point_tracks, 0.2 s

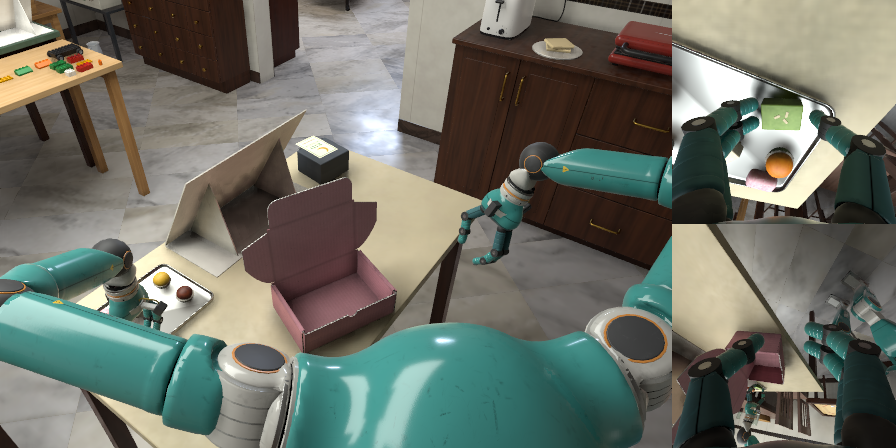R 293 52 1083, -38 72 58, 49 69 -54, 44, tips 0 -31 145, 12 30 147, -12 30 147. L -410 243 1063, -1 77 64, -28 61 -74, 56, tips 0 37 145, 12 -36 147, -12 -36 146. Base. Camera 897, 1 -77 -64
0: (503.6, 205.6, 1.014)
1: (462.2, 236.5, 1.100)
2: (481.1, 257.8, 1.066)
3: (0.000, -0.031, 0.145)
4: (0.012, 0.030, 0.147)
5: (-0.012, 0.030, 0.147)
10: (126.0, 299.7, 0.987)
11: (130.2, 352.5, 1.035)
12: (150.5, 324.4, 1.092)
13: (0.000, 0.037, 0.145)
14: (0.012, -0.036, 0.147)
15: (-0.012, -0.036, 0.146)
base: (0.000, 0.000, 0.000)

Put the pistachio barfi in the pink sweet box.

3: (0.000, -0.030, 0.145)
4: (0.012, 0.031, 0.147)
10: (126.1, 299.5, 0.987)
11: (131.7, 350.3, 1.039)
12: (149.3, 326.0, 1.088)
13: (0.000, 0.029, 0.145)
14: (0.012, -0.028, 0.147)
15: (-0.012, -0.028, 0.146)
